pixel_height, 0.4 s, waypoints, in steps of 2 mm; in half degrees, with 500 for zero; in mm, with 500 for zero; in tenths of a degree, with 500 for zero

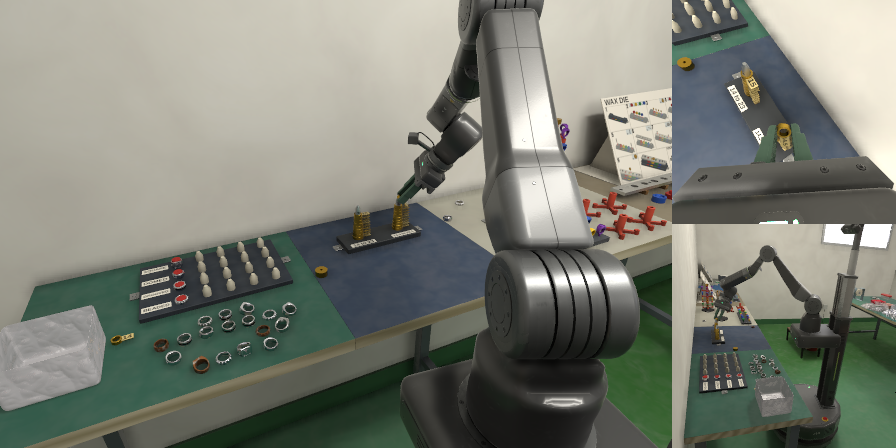R 163 443 991, -57 79 24, 11 -21 97, 19. Base. Camera 1358, -2 47 88, 100 3 0

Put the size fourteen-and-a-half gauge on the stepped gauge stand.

R402193460499498495481 B500500500
